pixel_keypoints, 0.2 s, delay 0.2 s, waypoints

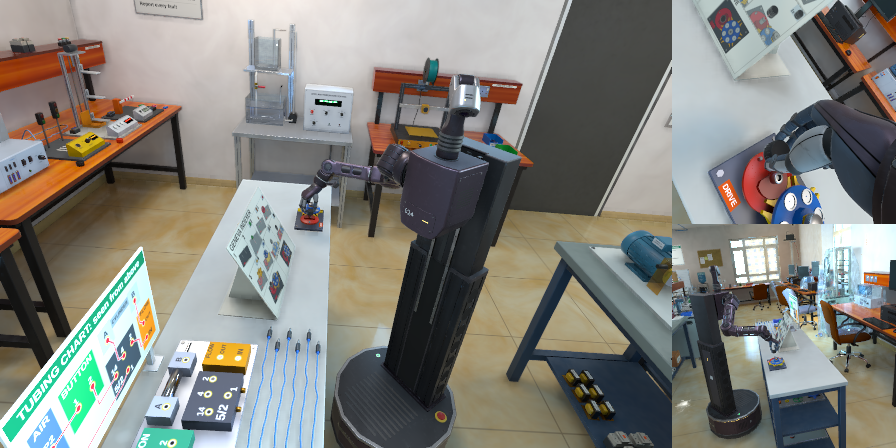R -109 -58 1618, -1 86 51, -90 21 -37, 20, tips 14 23 107, 18 56 105, 2 56 104, -8 34 56, -18 33 50. Base. Camera 868, 9 -86 -51

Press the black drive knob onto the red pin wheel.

R472438520476475518470477522t501536486i499484494m501484492r500500499l500499500 B500500500
